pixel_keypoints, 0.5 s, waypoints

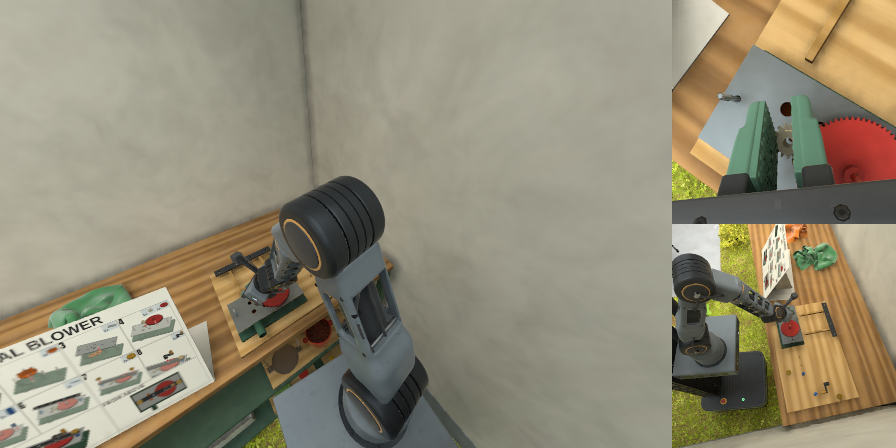R -258 203 673, -65 46 61, 23 -65 73, 14. Base. Camera 737, 0 -74 -67

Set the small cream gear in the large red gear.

R433584511413605517417597502 B500500500
